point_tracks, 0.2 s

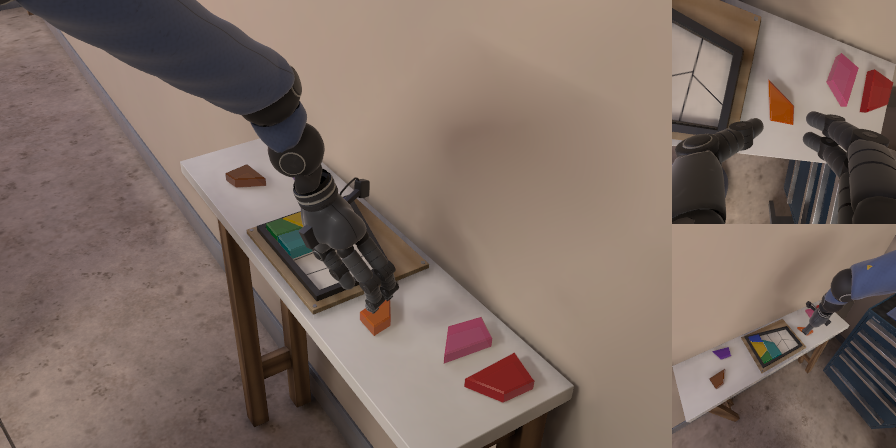R 39 98 1136, 36 76 55, 60 26 -75, 54, tips 0 -39 176, 15 38 178, -15 37 178. Base. Camera 820, -3 -82 -58
0: (332.8, 227.8, 1.070)
1: (345.7, 278.1, 1.164)
2: (375.7, 293.8, 1.108)
3: (0.000, -0.039, 0.176)
4: (0.015, 0.038, 0.178)
5: (-0.015, 0.037, 0.178)
base: (0.000, 0.000, 0.000)

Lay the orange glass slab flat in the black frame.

0: (338.0, 228.3, 1.071)
1: (346.5, 279.0, 1.165)
2: (377.0, 295.8, 1.111)
5: (-0.015, 0.036, 0.178)
